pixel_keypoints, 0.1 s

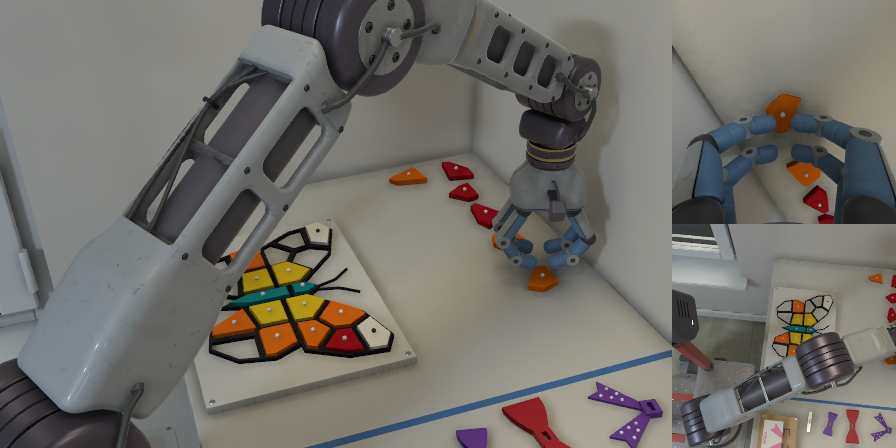R 272 49 1126, 4 85 52, -100 1 6, 14, tips 18 -15 130, 18 15 131, -18 15 131, -18 -15 131. Base. Camera 1468, -5 -85 -52

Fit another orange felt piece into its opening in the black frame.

R709437501712555501689555501t500501500i500499500m500499500r500501500
